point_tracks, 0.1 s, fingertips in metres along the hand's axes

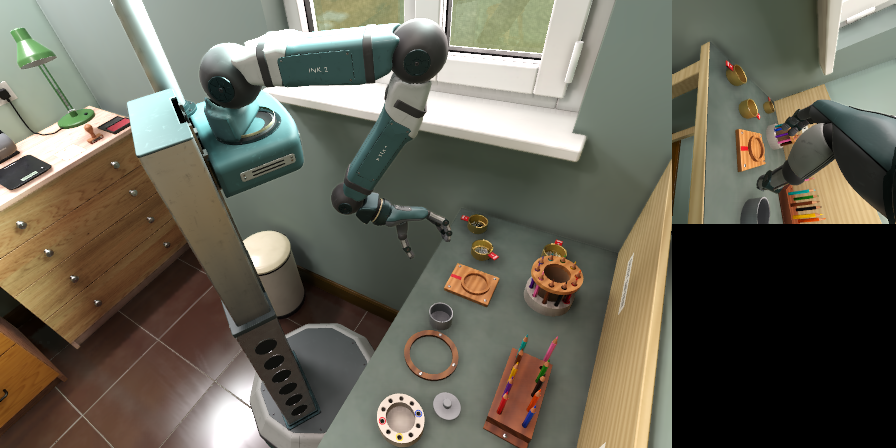R 226 51 954, 49 82 29, 87 -48 -12, 79, tips 15 0 125, 21 94 126, 4 94 125. Base. Camera 850, -13 -71 -69
0: (405.2, 203.0, 0.919)
1: (408.6, 253.0, 0.959)
2: (444.7, 233.9, 0.948)
3 thumb: (0.015, 0.000, 0.125)
4 index: (0.021, 0.094, 0.126)
5 middle: (0.004, 0.094, 0.125)
base: (0.000, 0.000, 0.000)

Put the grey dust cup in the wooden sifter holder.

0: (418.7, 218.0, 0.897)
1: (414.0, 270.3, 0.930)
2: (453.0, 255.8, 0.926)
3 thumb: (0.015, -0.001, 0.124)
